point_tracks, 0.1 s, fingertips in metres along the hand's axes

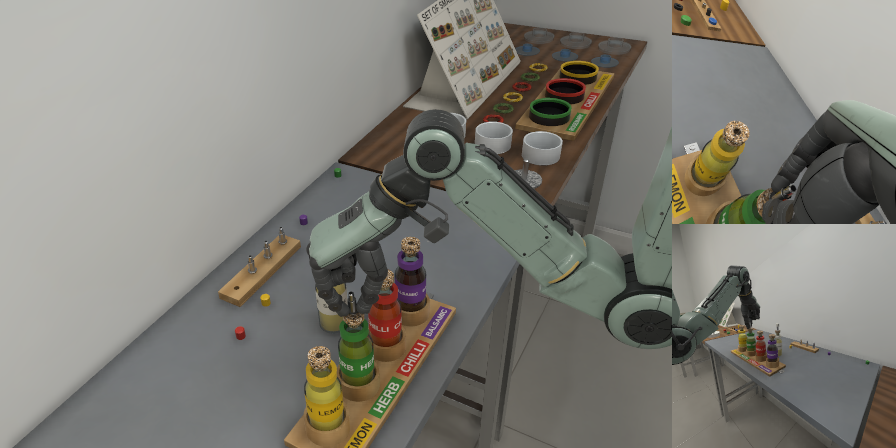R 19 112 898, 10 81 58, -100 9 4, 3, tips 21 38 148, 23 66 150, 8 54 76, -14 52 68. Base. Camera 810, -6 -80 -59
0: (340.7, 234.4, 0.828)
1: (356.6, 302.1, 0.897)
2: (340.2, 303.5, 0.898)
3 thumb: (0.021, 0.038, 0.148)
4 index: (0.023, 0.066, 0.150)
5 middle: (0.008, 0.054, 0.076)
6 ring: (-0.014, 0.052, 0.068)
base: (0.000, 0.000, 0.000)

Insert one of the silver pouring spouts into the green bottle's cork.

0: (341.1, 234.9, 0.829)
1: (357.5, 302.5, 0.898)
2: (340.4, 303.9, 0.899)
3 thumb: (0.021, 0.037, 0.148)
